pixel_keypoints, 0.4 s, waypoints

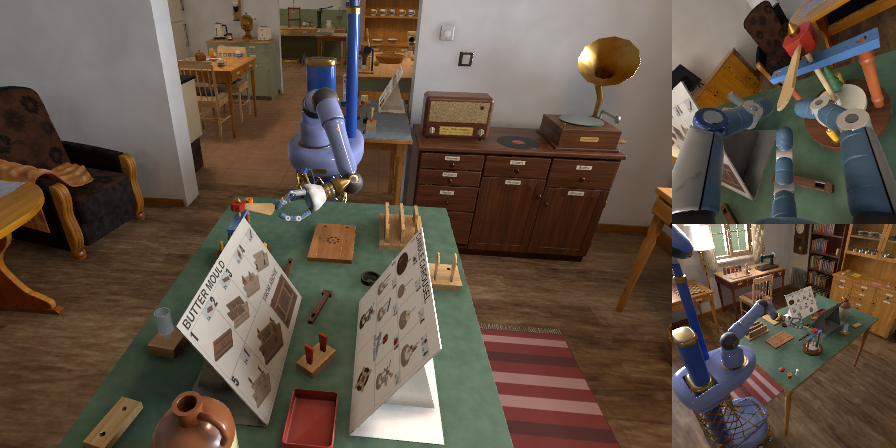R -175 -49 1329, -90 35 -25, 0 57 82, 26, tips 0 -21 147, 18 10 147, -18 11 146. Base. Camera 801, 1 -87 -49

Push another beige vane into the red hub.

R475431493442459516448470505t500501500i499500499m501500500 B500500500
